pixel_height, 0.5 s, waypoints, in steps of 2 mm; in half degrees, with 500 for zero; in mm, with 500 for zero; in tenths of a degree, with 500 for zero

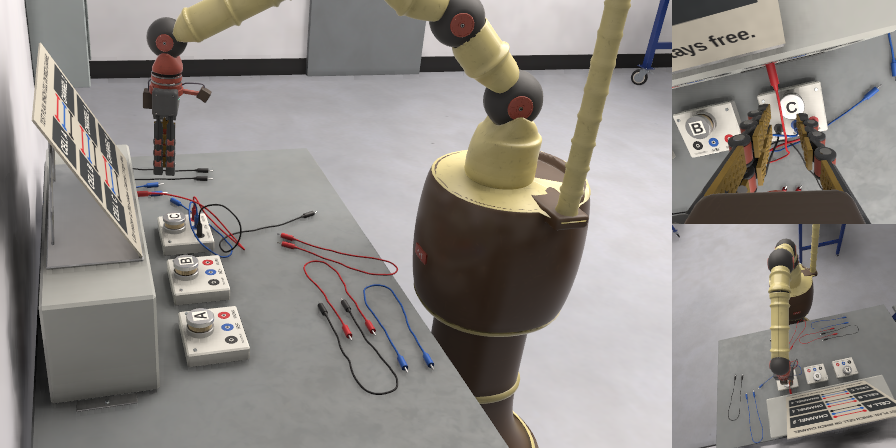R -323 710 1539, -4 100 -1, -12 1 99, 30. Base. Camera 1736, 4 48 88, 100 -8 0

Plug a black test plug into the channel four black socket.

R213156513500575497500 B500500500
